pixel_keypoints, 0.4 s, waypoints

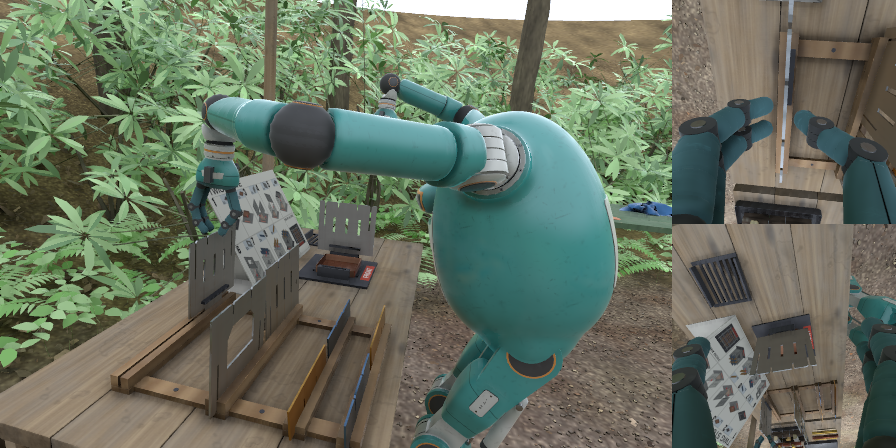R 151 -247 1386, -15 99 7, 91 16 -39, 126, tips 0 -75 146, 12 74 147, -12 74 147. L -256 7 847, -14 95 27, 96 20 -21, 18, tips 0 18 145, 12 -17 146, -12 -17 146. Base. Camera 448, 6 -96 -25

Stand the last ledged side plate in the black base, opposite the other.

R548341500t500500500i500500500m500500500 L382442509384526511374523507t500492500i500506500m500506500 B500500500
